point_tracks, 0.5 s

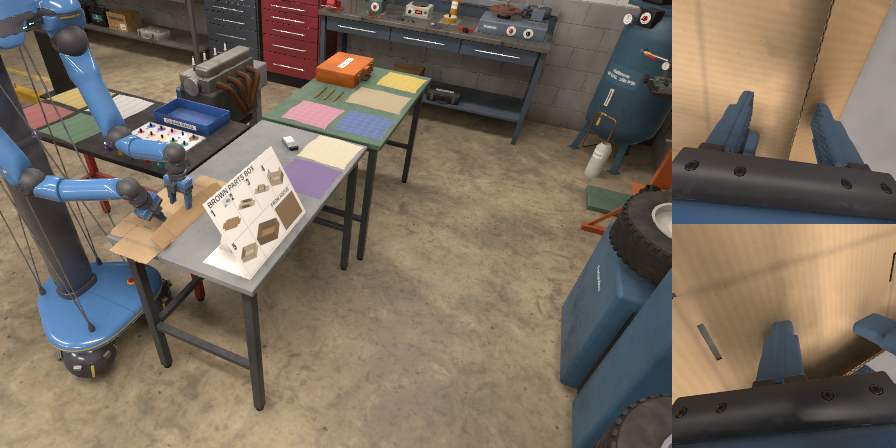R -668 -24 1693, 14 42 89, 37 -86 35, 0. L -602 -82 1716, -12 76 64, 92 33 -21, 61. Base. Camera 1093, 6 -78 -62
0: (143.9, 202.1, 1.586)
1: (159.1, 218.9, 1.690)
2: (161.8, 214.5, 1.697)
10: (176.6, 176.4, 1.638)
11: (188.8, 205.2, 1.707)
12: (171.1, 198.5, 1.724)
base: (0.000, 0.000, 0.000)

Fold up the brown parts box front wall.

0: (145.1, 204.0, 1.592)
1: (160.0, 220.7, 1.696)
2: (162.6, 216.3, 1.703)
10: (177.2, 182.1, 1.657)
11: (188.2, 210.3, 1.727)
12: (171.0, 203.2, 1.742)
